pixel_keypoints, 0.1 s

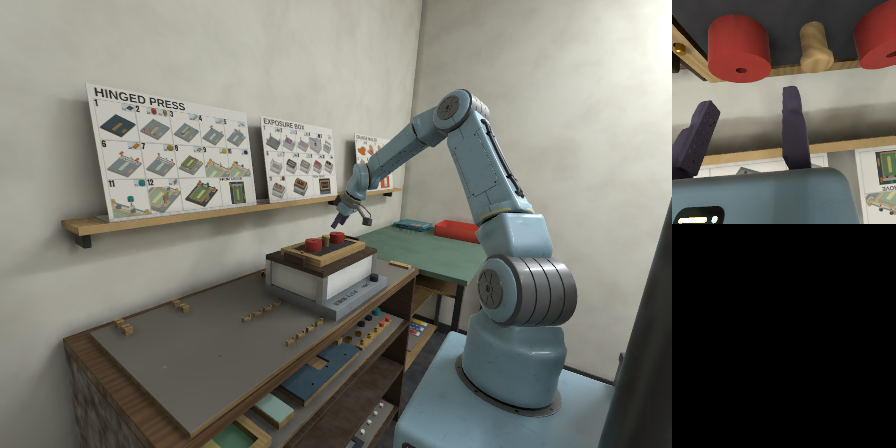R -2 2 1015, -50 78 39, -42 18 -89, 58. Base. Camera 1254, 6 -98 -21

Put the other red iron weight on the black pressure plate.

R528442470513484478502490463 B500500500
